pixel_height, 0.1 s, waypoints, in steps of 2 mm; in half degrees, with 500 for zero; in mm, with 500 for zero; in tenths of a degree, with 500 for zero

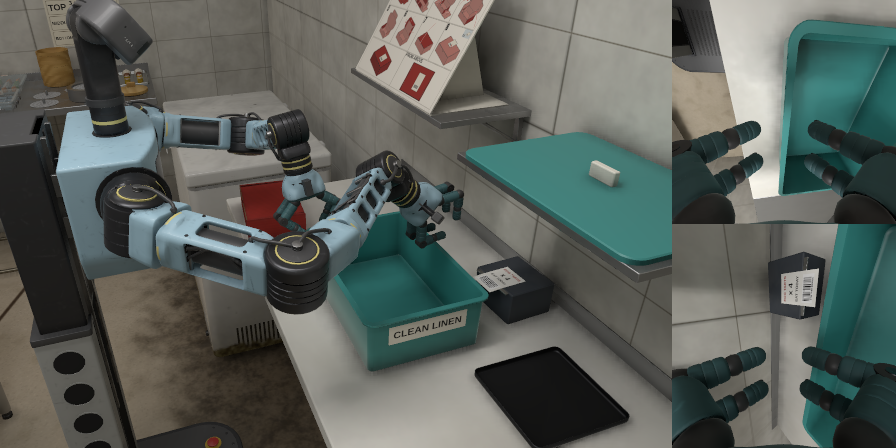R 223 565 1010, 68 67 31, -61 74 -27, 30, tips 19 -23 109, 19 23 109, -19 23 109, -19 -23 109. L -55 583 1022, 20 97 -14, 92 -14 38, 41, tips 18 29 113, 19 -28 113, -19 -29 113, -19 29 113. Base. Camera 1602, -1 48 87, 100 1 0

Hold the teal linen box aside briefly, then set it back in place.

R447224519499500500499t500500500i500500499r500500500 L313230510500500500499t500500500i500500500m500500500r500500500 B521441501
